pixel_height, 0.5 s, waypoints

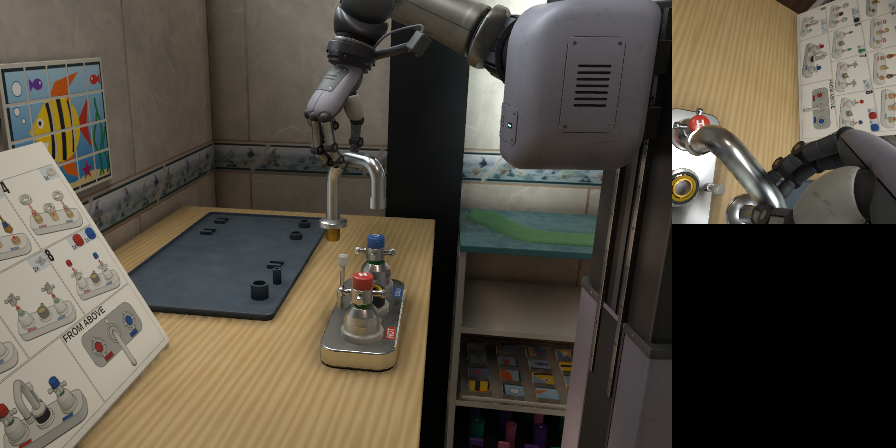R 14 155 816, 22 96 19, -75 29 -59, 14, tips 13 26 104, 21 52 105, 5 53 105, -8 37 46. Base. Camera 396, 0 29 96, 100 -1 0

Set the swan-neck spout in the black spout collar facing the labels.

R391159239499426498487t501519493i498491497m500491496r500500500
